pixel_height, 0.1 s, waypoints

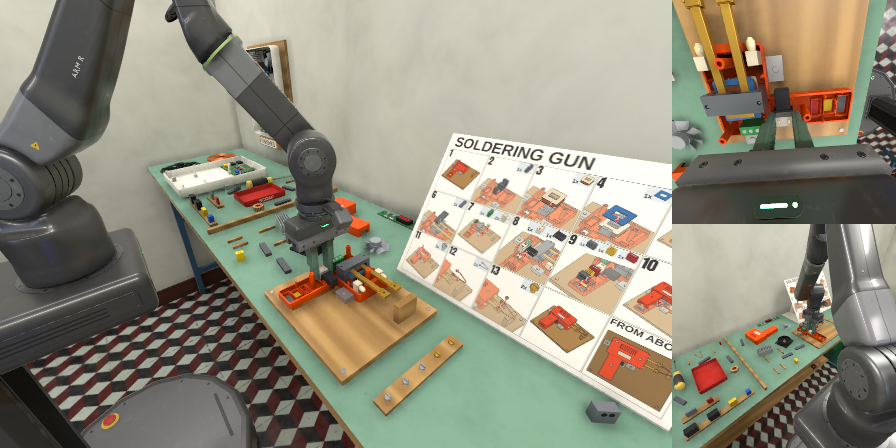R -48 357 489, 0 100 0, -79 0 -61, 21. Base. Camera 402, -3 47 88, 100 5 0

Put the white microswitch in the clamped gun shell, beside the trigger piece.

R321268045500500500505 B500500500
